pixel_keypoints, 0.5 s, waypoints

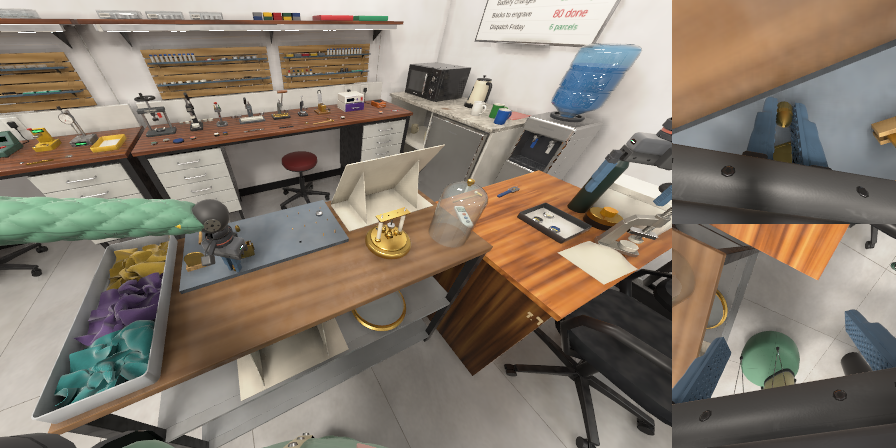R 659 -72 510, 0 75 66, 89 31 -35, 110. L -323 136 715, 0 75 66, -97 -15 17, 15. Base. Head 4 41. Camera 606, 0 -75 -66

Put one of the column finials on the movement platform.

R839373499 L384516480394556481401558484 B500500500
